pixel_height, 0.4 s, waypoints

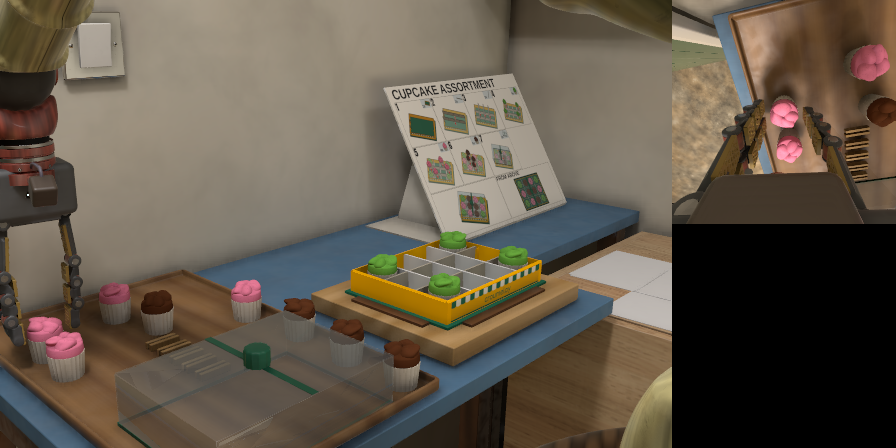R -339 335 782, 0 100 0, 81 0 59, 51. Camera 393, 0 28 96, 100 0 0

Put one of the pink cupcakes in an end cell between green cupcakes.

R042315058500500500479
